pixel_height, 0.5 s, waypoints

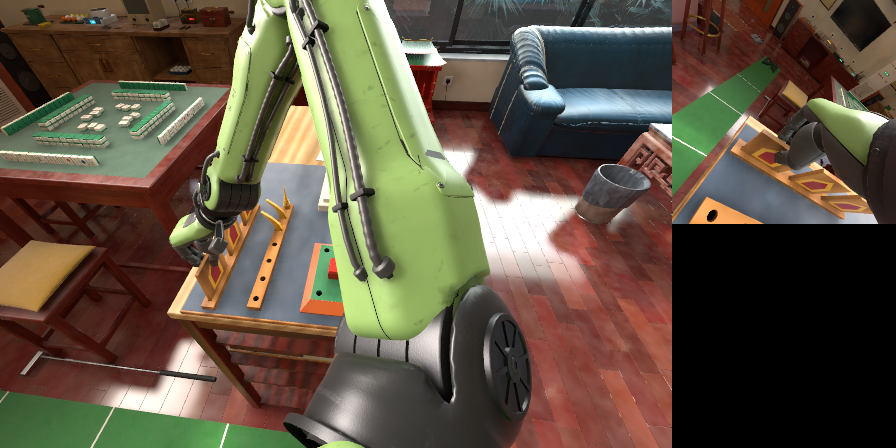R -264 473 359, 1 100 8, -99 0 12, 4, tips 15 36 125, 23 55 125, 6 55 125, -10 40 61. Base. Head -62 46. Camera 577, -1 72 70, 100 1 0

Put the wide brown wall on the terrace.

R187241188543456505496t500505499i500498499m500498499r500500500
